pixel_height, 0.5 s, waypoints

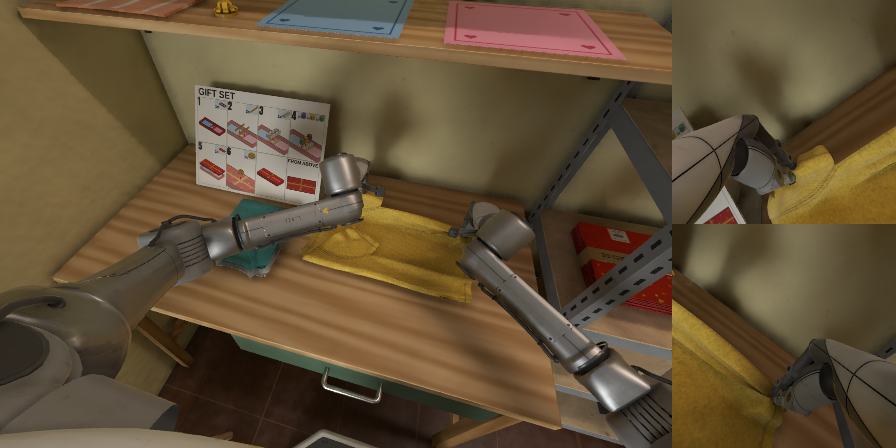R 348 622 514, 6 98 21, 27 -22 94, 0, tips 18 46 134, 26 54 136, 6 54 135, -11 51 131. L 65 577 626, 6 98 21, -27 22 -94, 0, tips 17 -42 135, 26 -55 136, 4 -52 135, -11 -51 131. Base. Head 16 49. Camera 670, 0 75 66, 100 0 0

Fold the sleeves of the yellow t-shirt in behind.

R466237052511500497500t504534482i494479490m499489494r500500500 L354203100511500498501t505462481i493523489m502509494r500500500 B500500500 E500500
